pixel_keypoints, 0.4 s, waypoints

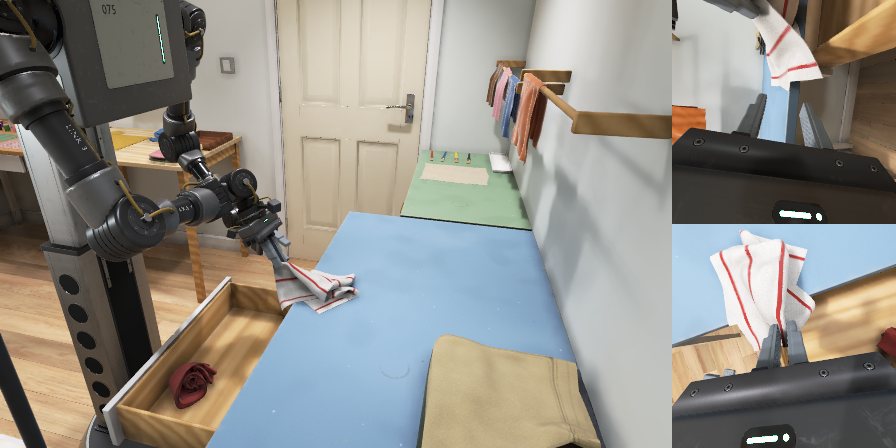R -139 92 1056, 45 87 20, -37 39 -84, 10. L -143 74 1203, 74 46 -49, -13 81 57, 45. Base. Camera 1410, 0 -91 -42

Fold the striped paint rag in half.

R419490500445551497441557503 L408531486437571482439541488 B500500499
